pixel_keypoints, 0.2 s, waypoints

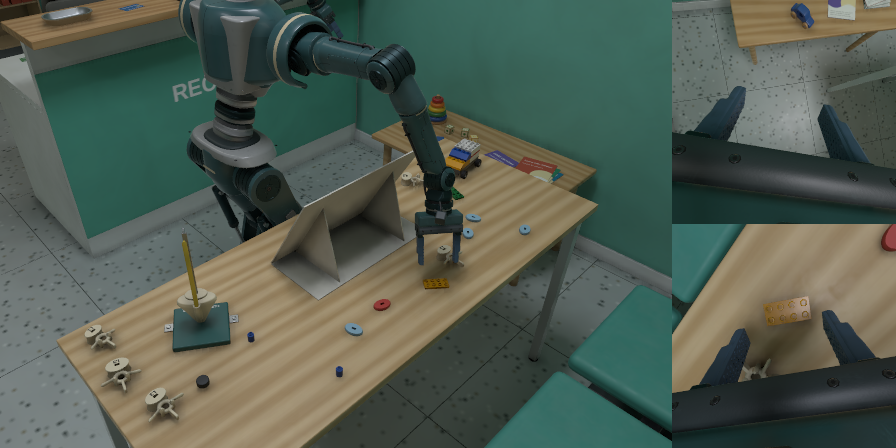R 259 87 1453, 4 96 29, -99 7 -10, 78. L -2 -729 2170, 49 57 66, 37 55 -75, 78. Base. Camera 1006, 0 -80 -59

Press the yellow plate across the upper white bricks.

R601491507618557506581560508 L482173500 B500500500
